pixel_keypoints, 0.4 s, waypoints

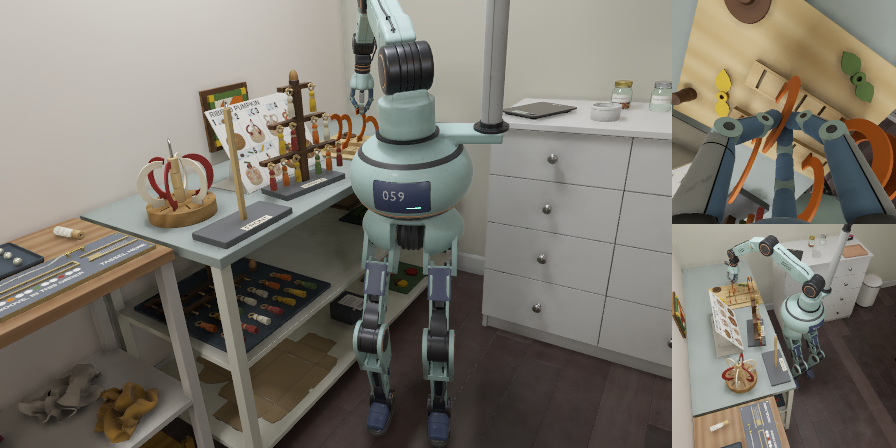R 99 -441 1932, 0 85 53, 84 29 -46, 1, tips 0 -11 146, 6 4 146, -6 4 145. Base. Camera 1283, -7 -91 -40

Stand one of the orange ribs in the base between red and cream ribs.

R525272494521317495528319492t500517490i481488485m519487486 B500500500
